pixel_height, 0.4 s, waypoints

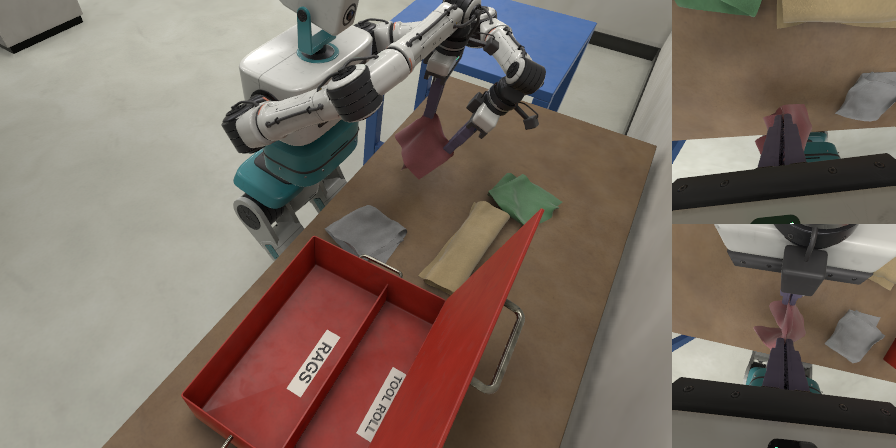R 234 671 933, -7 100 3, -46 -1 -89, 2. L 295 755 901, -39 90 20, -45 0 -89, 3. Base. Camera 904, 0 76 65, 100 -1 0

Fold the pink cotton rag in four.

R430110234501500502499 L448146147500500502503 B500500500
